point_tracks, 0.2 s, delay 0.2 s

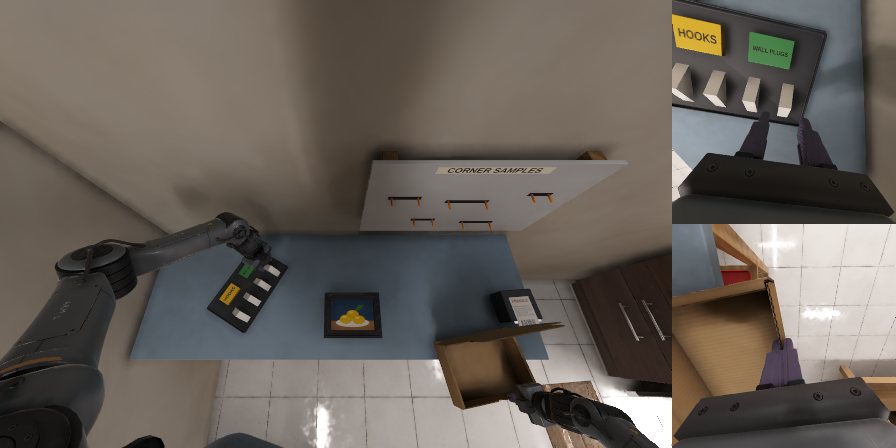R 574 557 776, 0 45 89, 17 88 -45, 3. L -275 150 926, 0 45 89, 48 -78 40, 40. Base. Head 15 63. Camera 1008, 0 -45 -89
0: (541.3, 403.8, 0.669)
1: (511.1, 391.6, 0.781)
2: (514.7, 400.0, 0.771)
10: (254.2, 251.0, 0.819)
11: (268.1, 255.3, 0.938)
12: (258.8, 268.5, 0.914)
base: (0.000, 0.000, 0.000)
head: (0.266, 1.101)

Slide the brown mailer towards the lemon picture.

0: (518.3, 396.5, 0.676)
1: (491.9, 385.9, 0.787)
2: (494.3, 393.3, 0.778)
10: (254.1, 250.9, 0.819)
11: (268.1, 255.2, 0.938)
12: (258.7, 268.4, 0.914)
head: (0.268, 1.101)
